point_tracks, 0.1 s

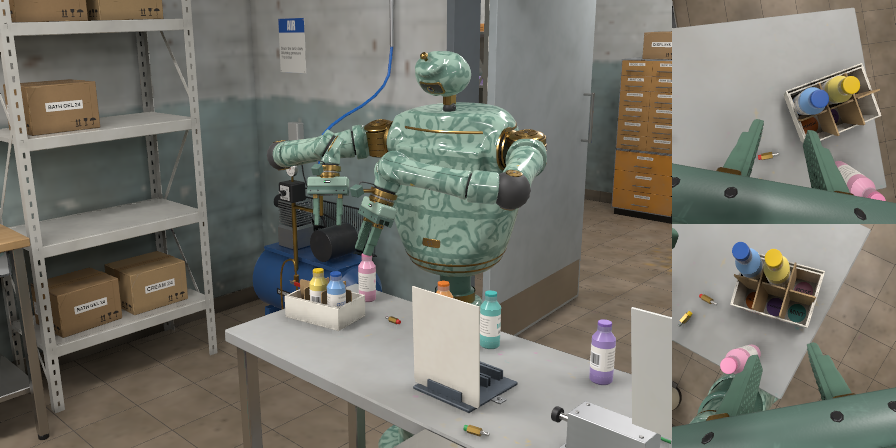R -22 -8 2061, -1 100 -7, -99 0 13, 50. L 71 60 1870, -33 94 12, -35 -24 90, 44. Base. Camera 765, -3 -96 -26
0: (327.5, 176.9, 2.070)
1: (339.4, 220.1, 2.057)
2: (314.5, 220.1, 2.066)
10: (379.5, 201.7, 1.856)
11: (358.5, 243.4, 1.899)
12: (368.4, 250.3, 1.841)
base: (0.000, 0.000, 0.000)

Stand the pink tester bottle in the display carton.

0: (337.1, 180.6, 2.065)
1: (351.5, 223.5, 2.059)
2: (326.2, 224.5, 2.057)
10: (400.1, 197.8, 1.839)
11: (378.4, 240.8, 1.876)
12: (391.7, 247.2, 1.821)
